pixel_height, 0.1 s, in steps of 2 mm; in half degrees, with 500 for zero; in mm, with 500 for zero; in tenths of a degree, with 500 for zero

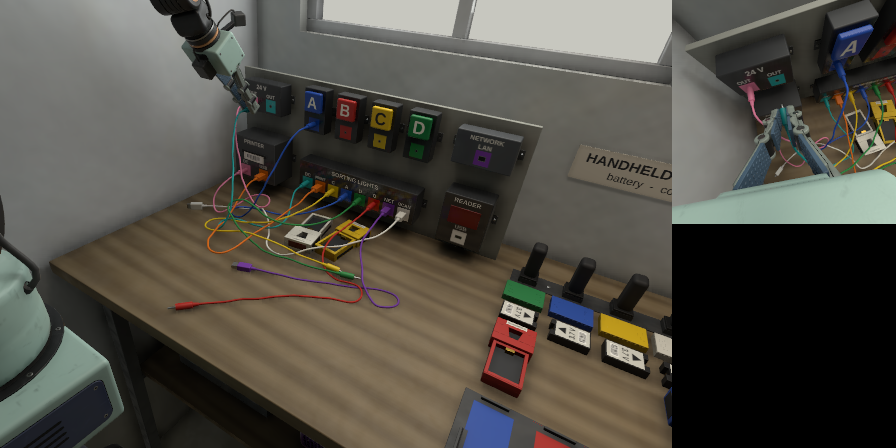R -185 248 925, 31 78 53, 86 0 -51, 11. Base. Camera 1307, 4 52 86, 100 -8 0

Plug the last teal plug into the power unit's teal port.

R252102528501501500490
